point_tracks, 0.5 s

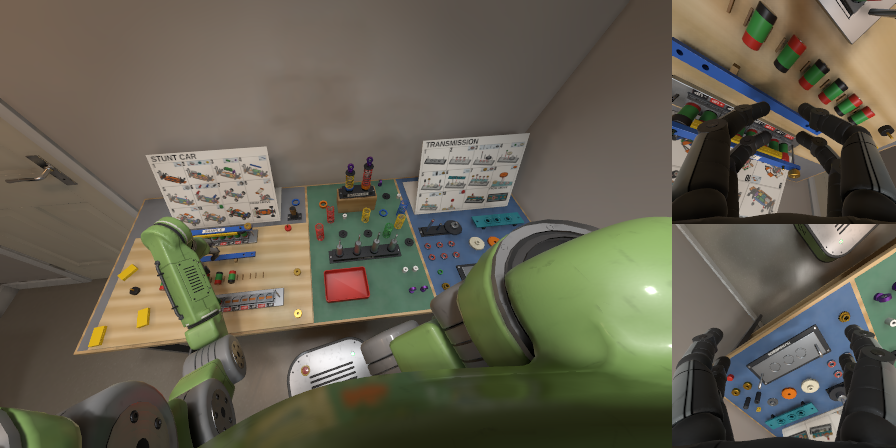R 517 193 607, 0 55 84, -90 -37 24, 126, tips 18 -74 147, 18 74 147, -18 74 147, -18 -74 147. L -446 115 750, -22 34 92, -73 57 -38, 29, tips 18 22 147, 18 -23 147, -18 -22 146, -18 22 147. Base. Camera 791, 0 -55 -84
0: (563.9, 279.4, 0.506)
1: (556.6, 306.6, 0.589)
2: (497.1, 282.5, 0.624)
3: (0.018, -0.074, 0.147)
4: (0.018, 0.074, 0.147)
5: (-0.018, 0.074, 0.147)
6: (-0.018, -0.074, 0.147)
10: (188.3, 249.2, 0.640)
11: (194.8, 262.1, 0.740)
12: (208.8, 252.8, 0.759)
13: (0.018, 0.022, 0.147)
14: (0.018, -0.023, 0.147)
15: (-0.018, -0.022, 0.146)
16: (-0.018, 0.022, 0.147)
base: (0.000, 0.000, 0.000)

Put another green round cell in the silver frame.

0: (563.7, 279.4, 0.506)
1: (556.5, 306.7, 0.589)
2: (496.9, 282.5, 0.624)
10: (166.4, 251.7, 0.675)
11: (181.0, 267.5, 0.775)
12: (195.9, 265.4, 0.779)
